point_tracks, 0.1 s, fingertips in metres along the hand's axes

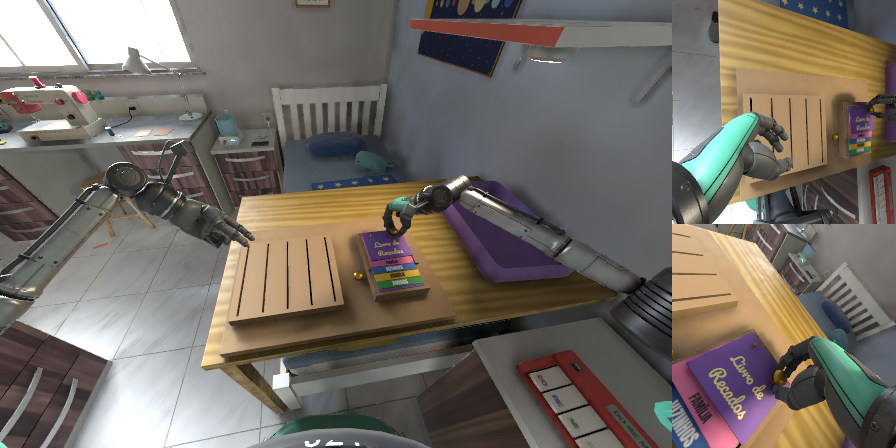R 175 18 666, 0 74 68, -55 -57 62, 16, tips 14 31 124, 23 64 125, 6 61 125, -9 40 63, -21 39 57. L -206 32 500, 82 57 5, 11 -7 -99, 21, tips 11 -37 124, 21 -80 125, 4 -67 125, -10 -40 66, -22 -39 59. Base. Head -2 41. Camera 555, 0 -73 -69
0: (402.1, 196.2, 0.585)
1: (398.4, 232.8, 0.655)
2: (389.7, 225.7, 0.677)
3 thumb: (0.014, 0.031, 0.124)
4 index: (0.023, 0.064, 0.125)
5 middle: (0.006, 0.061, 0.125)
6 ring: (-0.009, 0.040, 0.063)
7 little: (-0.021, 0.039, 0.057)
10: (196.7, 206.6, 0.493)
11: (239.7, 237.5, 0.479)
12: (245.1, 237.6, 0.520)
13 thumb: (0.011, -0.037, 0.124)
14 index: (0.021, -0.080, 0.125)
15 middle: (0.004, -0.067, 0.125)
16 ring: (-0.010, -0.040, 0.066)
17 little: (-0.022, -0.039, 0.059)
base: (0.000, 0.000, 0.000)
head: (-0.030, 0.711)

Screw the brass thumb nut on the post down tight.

0: (401.6, 196.2, 0.584)
1: (394.7, 231.8, 0.657)
2: (392.0, 226.7, 0.673)
3 thumb: (0.016, 0.043, 0.121)
4 index: (0.023, 0.058, 0.123)
5 middle: (0.006, 0.055, 0.123)
6 ring: (-0.009, 0.040, 0.061)
7 little: (-0.020, 0.040, 0.055)
10: (196.6, 206.4, 0.493)
11: (239.6, 237.4, 0.479)
12: (245.0, 237.5, 0.520)
14 index: (0.020, -0.080, 0.125)
17 little: (-0.021, -0.039, 0.060)
